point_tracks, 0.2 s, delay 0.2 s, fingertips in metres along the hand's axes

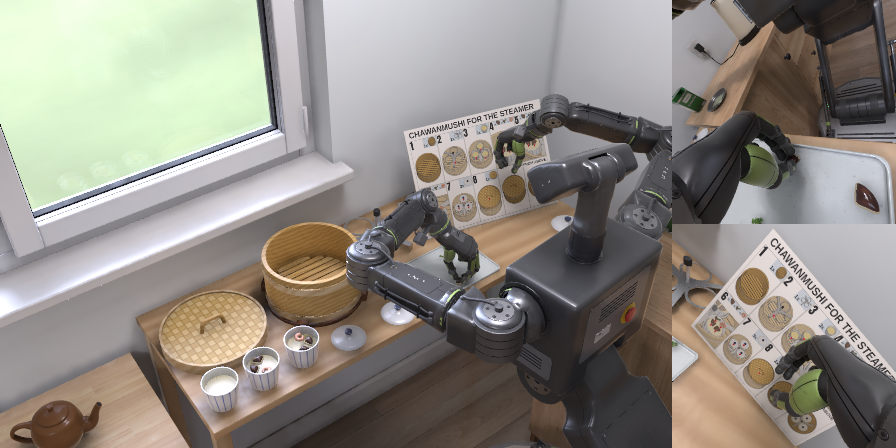R 457 -154 1955, 5 81 59, -63 -44 65, 21, tips 16 29 125, 23 65 125, 6 65 125, -10 40 66, -22 39 59. L 312 131 1865, 5 80 60, -95 -14 27, 4, tips 16 -37 124, 24 -56 125, 6 -56 125, -10 -40 64, -21 -39 58. Base. Camera 1263, -5 -80 -60
0: (512.3, 124.6, 1.884)
1: (514.2, 167.8, 1.942)
2: (502.0, 161.8, 1.969)
3 thumb: (0.016, 0.029, 0.125)
4 index: (0.023, 0.065, 0.125)
5 middle: (0.006, 0.065, 0.125)
6 ring: (-0.010, 0.040, 0.066)
7 little: (-0.022, 0.039, 0.059)
10: (461.2, 237.6, 1.793)
11: (454.0, 274.2, 1.868)
12: (463.7, 275.7, 1.862)
13 thumb: (0.016, -0.037, 0.124)
14 index: (0.024, -0.056, 0.125)
15 middle: (0.006, -0.056, 0.125)
16 ring: (-0.010, -0.040, 0.064)
17 little: (-0.021, -0.039, 0.058)
base: (0.000, 0.000, 0.000)

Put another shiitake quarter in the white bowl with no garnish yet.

0: (512.3, 124.6, 1.885)
1: (514.2, 167.9, 1.942)
2: (501.9, 161.8, 1.969)
3 thumb: (0.015, 0.029, 0.125)
4 index: (0.023, 0.066, 0.126)
7 little: (-0.021, 0.039, 0.059)
10: (459.5, 236.4, 1.797)
11: (449.5, 272.5, 1.875)
12: (465.0, 274.9, 1.864)
13 thumb: (0.015, -0.029, 0.124)
14 index: (0.024, -0.065, 0.125)
15 middle: (0.006, -0.065, 0.125)
16 ring: (-0.010, -0.040, 0.065)
17 little: (-0.021, -0.039, 0.059)
